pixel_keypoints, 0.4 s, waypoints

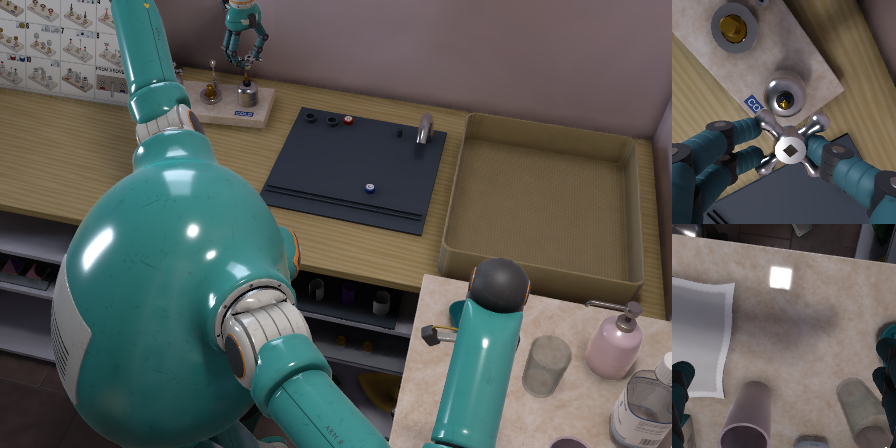R 196 236 1062, -2 68 73, 7 -73 68, 126, tips 0 -75 146, 12 74 147, -12 74 147. L -216 -404 1770, -1 69 72, 77 -46 45, 29, tips 0 23 145, 12 -24 146, -12 -22 146. Base. Camera 1187, 1 -68 -73

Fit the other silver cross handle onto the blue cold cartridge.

R646670500t500500500i500500500m500500500 L402195512412256509401264513t500482493i500515495m500515495 B500500500
